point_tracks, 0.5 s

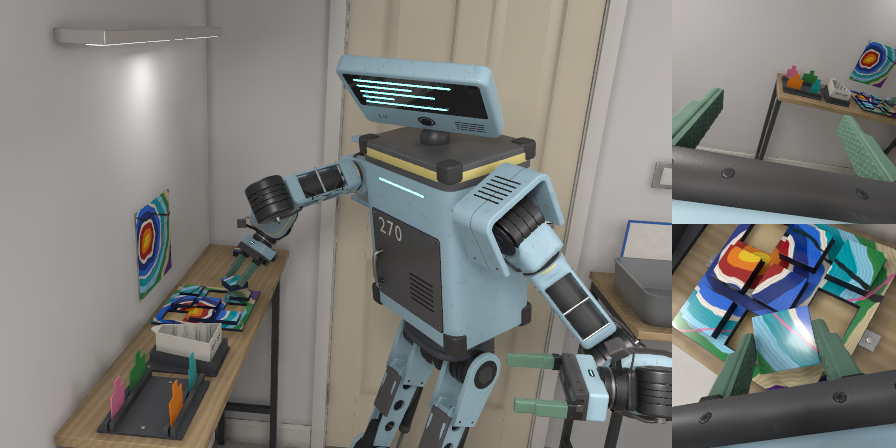R -281 151 1726, -57 81 -14, -59 -29 75, 54. L 286 247 965, -99 -3 16, 16 -35 92, 110. Base. Camera 782, 5 -95 -31
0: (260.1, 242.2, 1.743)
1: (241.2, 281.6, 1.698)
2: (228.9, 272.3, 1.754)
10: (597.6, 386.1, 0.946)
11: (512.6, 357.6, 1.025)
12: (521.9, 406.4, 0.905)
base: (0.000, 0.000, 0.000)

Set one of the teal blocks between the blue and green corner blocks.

0: (253.5, 242.2, 1.740)
1: (243.9, 283.3, 1.689)
2: (226.2, 277.4, 1.720)
10: (597.5, 386.1, 0.946)
11: (512.6, 357.5, 1.025)
12: (521.8, 406.3, 0.905)
